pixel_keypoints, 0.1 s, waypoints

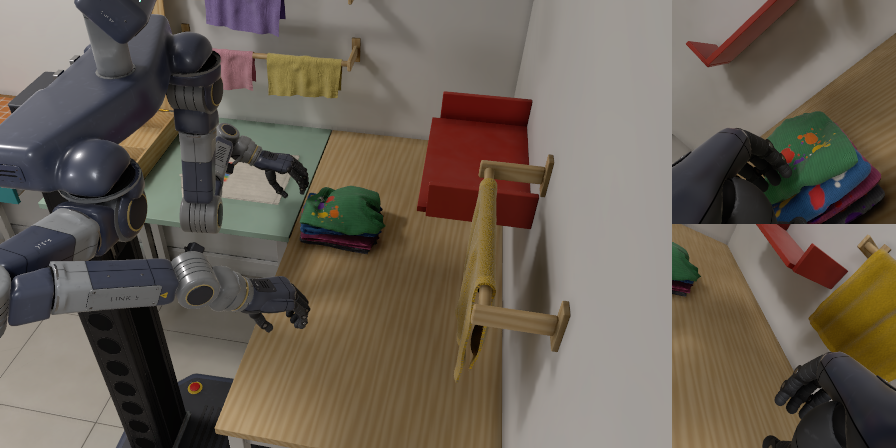R -103 175 1143, 12 71 70, 86 -43 29, 30, tips 15 24 124, 21 69 125, 4 69 125, -13 70 122, -28 72 109. L -120 -91 1754, 41 74 53, -89 21 40, 40, tips 15 -19 124, 21 -74 125, 4 -74 125, -13 -75 122, -27 -77 109. Base. Camera 1982, 0 -77 -64

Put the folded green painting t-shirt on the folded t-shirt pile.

R430577501433650501454632500t500501500i500500500m500499500l500500500 L438390501449445501467437500t500500500i500500500m500499500r500500500l500500501 B500500500
